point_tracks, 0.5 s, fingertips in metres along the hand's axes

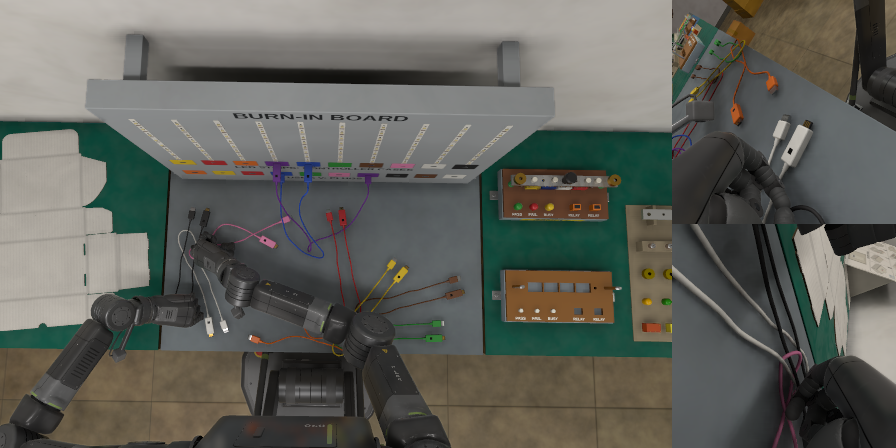R -308 46 1275, 3 -51 86, -100 -7 -1, 14, tips 17 27 106, 17 67 107, 6 43 74, -10 40 66, -21 39 60. L -366 212 1240, 4 -7 100, -97 -23 2, 0, tips 17 -41 107, 19 -52 108, 7 -45 63, -10 -42 56, -22 -42 51. Base. Camera 1275, 1 -13 -99
0: (203.9, 268.1, 1.172)
1: (222.4, 241.2, 1.275)
2: (209.5, 240.3, 1.275)
3 thumb: (0.017, 0.027, 0.106)
4 index: (0.017, 0.067, 0.107)
5 middle: (0.006, 0.043, 0.074)
6 ring: (-0.010, 0.040, 0.066)
7 little: (-0.021, 0.039, 0.060)
10: (171.5, 320.0, 1.121)
11: (185.5, 306.2, 1.241)
12: (193.2, 308.1, 1.240)
13 thumb: (0.017, -0.041, 0.107)
14 index: (0.019, -0.052, 0.108)
15 middle: (0.007, -0.045, 0.063)
16 ring: (-0.010, -0.042, 0.056)
17 little: (-0.022, -0.042, 0.051)
base: (0.000, 0.000, 0.000)

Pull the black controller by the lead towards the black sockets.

0: (204.2, 268.1, 1.177)
1: (223.7, 241.6, 1.281)
2: (209.6, 240.5, 1.281)
3 thumb: (0.017, 0.026, 0.106)
4 index: (0.016, 0.073, 0.110)
5 middle: (0.006, 0.044, 0.073)
10: (161.3, 319.7, 1.063)
11: (178.3, 305.2, 1.182)
12: (186.2, 307.1, 1.181)
13 thumb: (0.020, -0.061, 0.093)
14 index: (0.023, -0.034, 0.095)
16 ring: (-0.010, -0.043, 0.056)
17 little: (-0.021, -0.041, 0.052)
